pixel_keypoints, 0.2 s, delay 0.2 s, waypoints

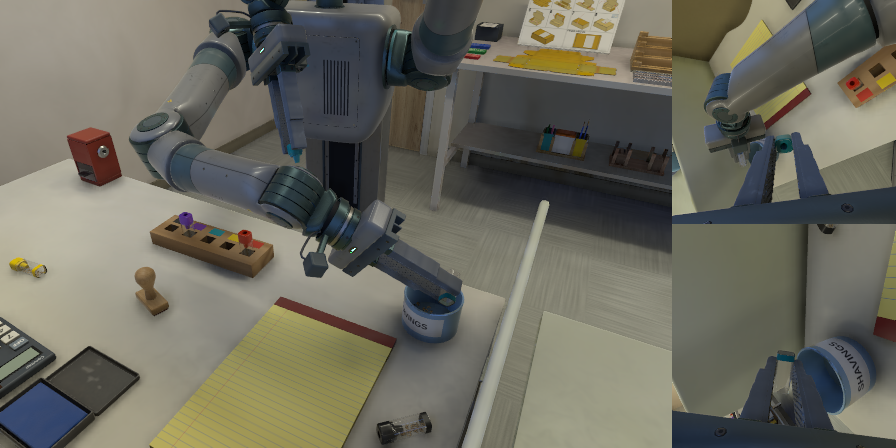R 160 94 654, 85 50 16, -42 45 79, 21. L -68 -128 721, 19 98 0, -51 10 86, 21. Base. Camera 531, 1 -84 -54

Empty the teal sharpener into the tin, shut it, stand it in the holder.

R500522504575562536568565513 L442270501454382488460376513 B500500500
